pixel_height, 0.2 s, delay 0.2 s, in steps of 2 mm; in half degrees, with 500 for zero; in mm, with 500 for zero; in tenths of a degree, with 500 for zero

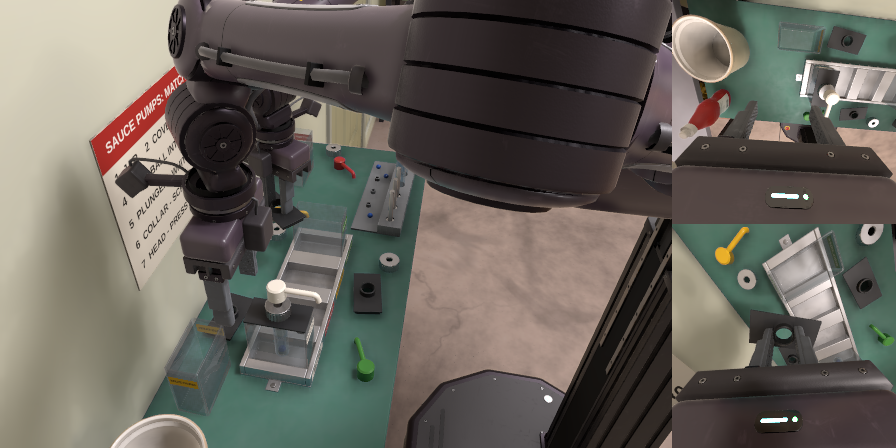R -97 543 724, 0 100 0, 81 0 -59, 27. L -112 439 421, 0 100 0, 20 0 98, 69. Base. Camera 1434, 0 63 77, 100 0 0

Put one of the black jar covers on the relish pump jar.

R298192448500444500473 L236288498500500500500 B500500500
